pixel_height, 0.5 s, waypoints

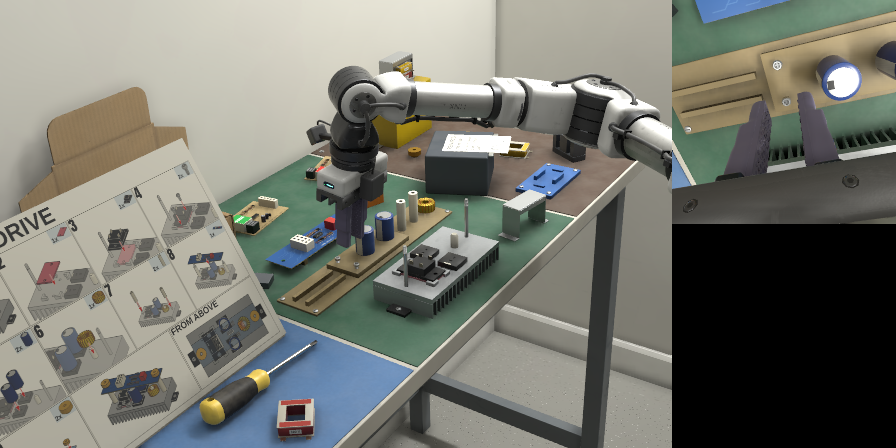R -23 629 1180, -10 99 7, 61 0 79, 23. Base. Camera 697, -3 46 89, 100 7 0

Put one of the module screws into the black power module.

R333239049493500490500
